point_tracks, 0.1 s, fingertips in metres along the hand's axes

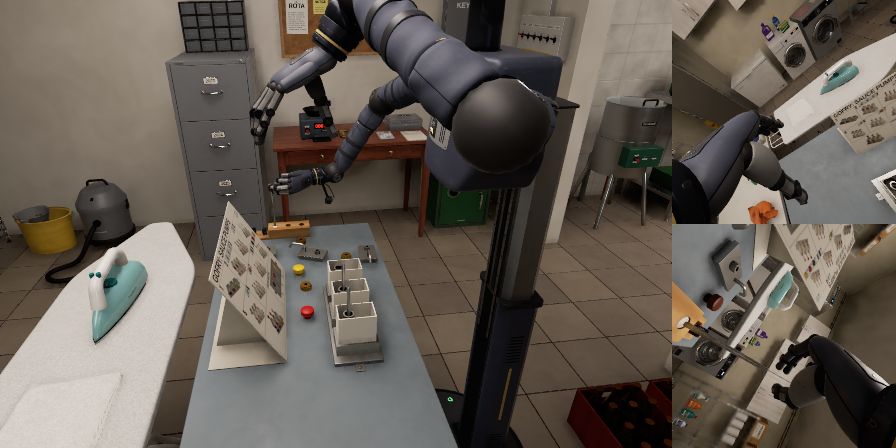R -222 -138 1585, -94 -6 34, -33 44 -84, 21, tips 15 29 124, 23 64 126, 7 65 126, -10 40 66, -21 39 59. L -64 -149 718, 2 89 46, 99 -7 9, 96, tips 15 12 123, 21 -106 124, 4 -106 125, -13 -107 122, -28 -104 102. Base. Camera 807, -2 -89 -46
0: (303.9, 185.7, 1.544)
1: (276.0, 182.7, 1.602)
2: (270.9, 186.9, 1.568)
3 thumb: (0.015, 0.029, 0.124)
4 index: (0.023, 0.064, 0.126)
5 middle: (0.007, 0.065, 0.126)
6 ring: (-0.010, 0.040, 0.066)
7 little: (-0.021, 0.039, 0.059)
10: (290.8, 53.7, 0.663)
11: (330.9, 130.1, 0.723)
12: (259.9, 133.7, 0.713)
13 thumb: (0.015, 0.012, 0.123)
14 index: (0.021, -0.106, 0.124)
15 middle: (0.004, -0.106, 0.125)
16 ring: (-0.013, -0.107, 0.122)
17 little: (-0.028, -0.104, 0.102)
base: (0.000, 0.000, 0.000)

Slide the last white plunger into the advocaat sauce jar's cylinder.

0: (303.6, 186.5, 1.545)
1: (275.8, 183.5, 1.604)
2: (270.7, 187.7, 1.569)
7 little: (-0.021, 0.038, 0.059)
10: (290.6, 53.8, 0.663)
11: (330.8, 130.2, 0.723)
12: (259.7, 133.7, 0.713)
